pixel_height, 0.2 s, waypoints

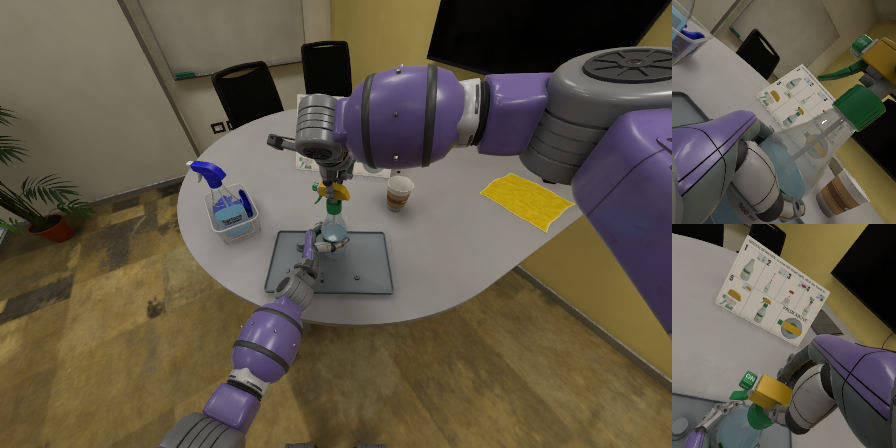R -4 340 421, -1 100 2, 34 -1 94, 18, tips 16 29 124, 25 62 125, 10 62 124, -10 43 55. L 5 506 425, 82 14 55, 56 0 -83, 61, tips 15 -11 124, 20 -89 127, 4 -86 125, -13 -88 121. Base. Head 0 48. Camera 590, 0 74 67, 100 0 0

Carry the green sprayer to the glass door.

R334188247499500499485t501524492i497490497m496491497r500500500 L337231084500500500485t504451484i500521500m500520496r501507500 B500500500
